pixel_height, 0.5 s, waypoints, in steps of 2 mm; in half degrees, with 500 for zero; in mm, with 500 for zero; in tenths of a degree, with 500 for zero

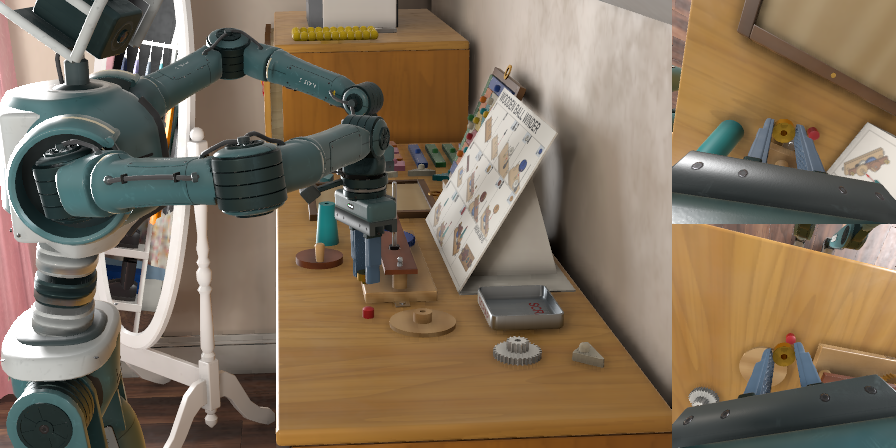R 38 552 1604, 1 100 -1, -46 1 89, 29. L 44 581 2067, -1 100 1, 96 1 26, 29. Base. Camera 1660, 0 28 96, 100 1 0

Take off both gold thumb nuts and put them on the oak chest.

R351317524500516500471 L360222523500506500471 B500500500
